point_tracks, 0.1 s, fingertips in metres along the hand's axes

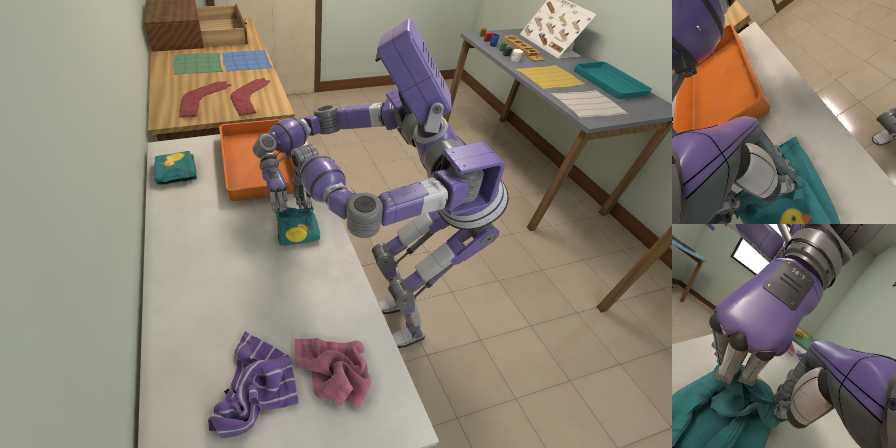R -183 -56 1373, 8 91 41, 33 36 -87, 0, tips 14 37 124, 21 48 125, 7 49 126, -13 47 122. L -96 -68 1390, 9 91 41, 32 36 -87, 0, tips 14 -38 125, 22 -49 125, 3 -49 124, -13 -47 122. Base. Camera 1034, 5 -70 -71
0: (277.0, 173.2, 1.324)
1: (281.1, 205.9, 1.382)
2: (282.4, 207.8, 1.364)
3 thumb: (0.014, 0.037, 0.124)
4 index: (0.021, 0.048, 0.125)
5 middle: (0.007, 0.049, 0.126)
6 ring: (-0.013, 0.047, 0.122)
10: (303.2, 170.4, 1.341)
11: (308.2, 204.5, 1.382)
12: (306.6, 202.7, 1.399)
13 thumb: (0.014, -0.038, 0.125)
14 index: (0.022, -0.049, 0.125)
15 middle: (0.003, -0.049, 0.124)
16 ring: (-0.013, -0.047, 0.122)
base: (0.000, 0.000, 0.000)

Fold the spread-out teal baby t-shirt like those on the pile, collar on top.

0: (276.5, 173.9, 1.348)
1: (280.9, 206.2, 1.404)
2: (282.1, 208.0, 1.387)
3 thumb: (0.020, 0.071, 0.108)
4 index: (0.019, 0.028, 0.115)
5 middle: (0.005, 0.038, 0.120)
10: (302.6, 171.0, 1.365)
11: (307.5, 204.7, 1.404)
12: (306.0, 203.0, 1.421)
13 thumb: (0.019, -0.073, 0.106)
14 index: (0.019, -0.029, 0.114)
15 middle: (0.005, -0.041, 0.120)
